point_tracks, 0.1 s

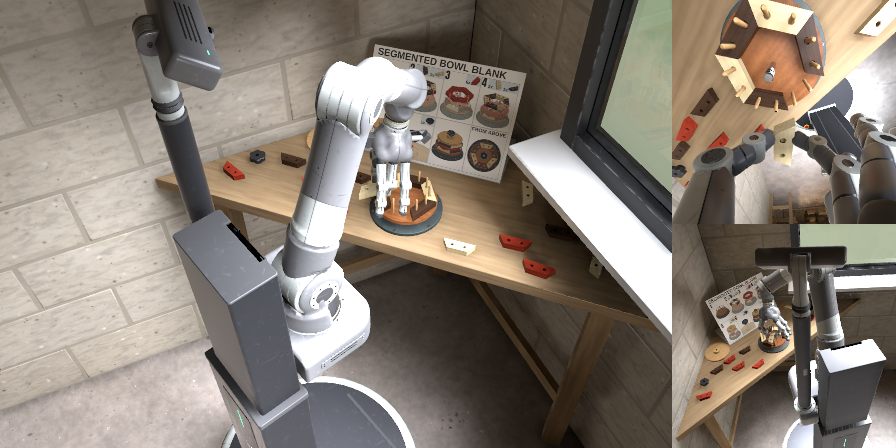R 111 -101 1709, -15 72 67, 26 69 -68, 20, tips 0 -23 175, 30 95 177, 0 20 177, -30 94 176. Base. Camera 1355, -6 -66 -75
0: (388.9, 144.4, 1.628)
1: (376.7, 177.6, 1.722)
2: (381.5, 188.0, 1.695)
3: (0.000, -0.023, 0.175)
4: (0.030, 0.095, 0.177)
5: (0.000, 0.020, 0.177)
6: (-0.030, 0.094, 0.176)
base: (0.000, 0.000, 0.000)

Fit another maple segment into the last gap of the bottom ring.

0: (401.8, 150.0, 1.617)
1: (390.1, 182.7, 1.712)
2: (390.4, 189.7, 1.694)
3: (0.000, -0.001, 0.166)
5: (0.000, -0.013, 0.161)
